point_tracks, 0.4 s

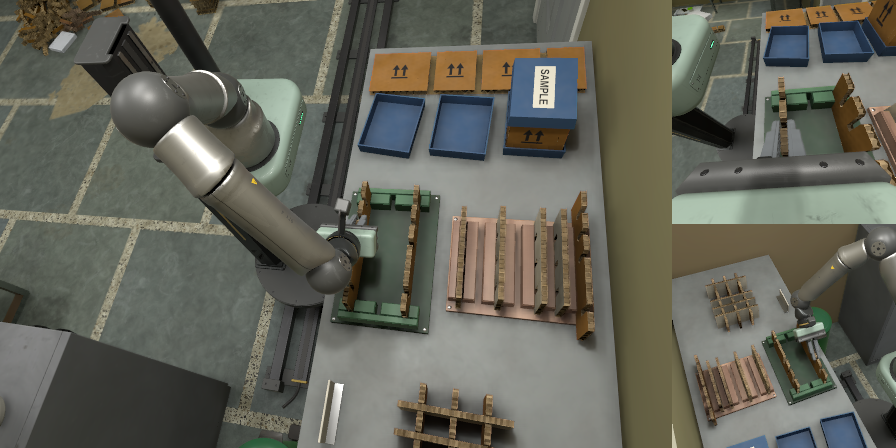R 48 -6 970, 27 -38 89, 96 6 -27, 9. Camera 1797, -21 -44 -88
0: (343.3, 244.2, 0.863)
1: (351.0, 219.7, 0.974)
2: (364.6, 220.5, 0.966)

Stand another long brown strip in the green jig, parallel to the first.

0: (343.4, 245.1, 0.868)
1: (351.9, 220.8, 0.978)
2: (364.5, 221.5, 0.970)
